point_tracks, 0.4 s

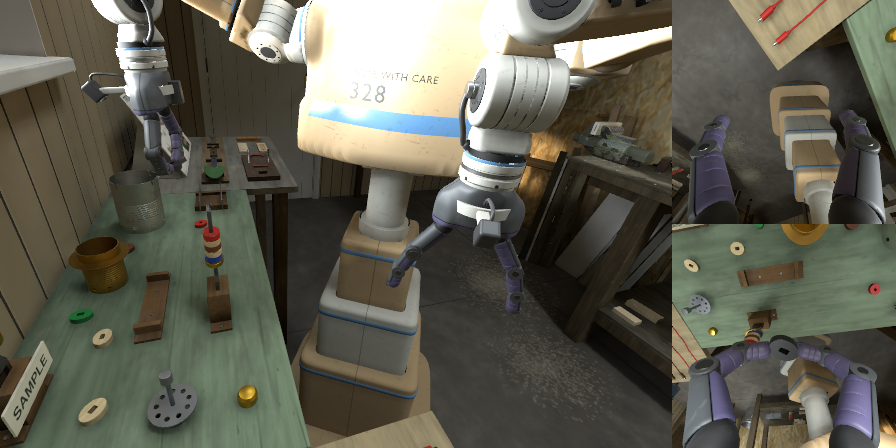R -265 -88 540, 1 87 50, -15 -49 86, 27, tips 0 -22 130, 0 21 130. L 149 84 422, -7 87 48, -97 -18 18, 126, tips 0 75 146, 0 -74 147. Base. Camera 454, 8 -87 -48
0: (151.1, 90.5, 0.481)
1: (168.4, 174.1, 0.520)
2: (176.1, 164.1, 0.560)
3: (0.000, -0.022, 0.130)
4: (0.000, 0.021, 0.130)
10: (478.2, 204.2, 0.364)
11: (394.4, 276.8, 0.436)
12: (512.7, 302.1, 0.409)
13: (0.000, 0.075, 0.146)
14: (0.000, -0.074, 0.147)
base: (0.000, 0.000, 0.000)

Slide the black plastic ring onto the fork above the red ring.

0: (164.8, 96.4, 0.460)
1: (186.3, 180.5, 0.509)
2: (185.1, 173.3, 0.534)
3: (0.000, -0.017, 0.128)
4: (0.000, 0.013, 0.126)
10: (478.1, 203.6, 0.365)
11: (394.3, 276.3, 0.436)
12: (512.6, 301.6, 0.409)
